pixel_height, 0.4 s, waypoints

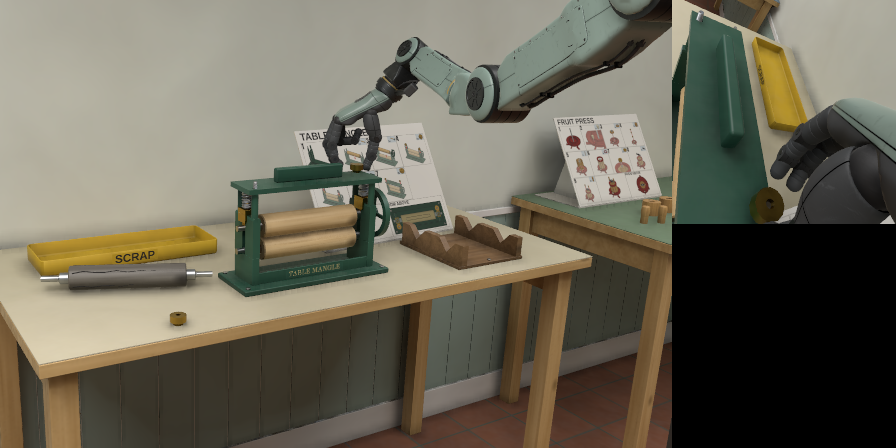R 52 328 1701, 0 100 1, -100 0 4, 40, tips 18 26 149, 31 86 150, 8 85 150, -14 48 80. Base. Camera 558, 1 27 96, 100 -5 0

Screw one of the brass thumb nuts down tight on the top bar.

R354162229499500500499t502501500i500500501m500500500r500500500 B500500500
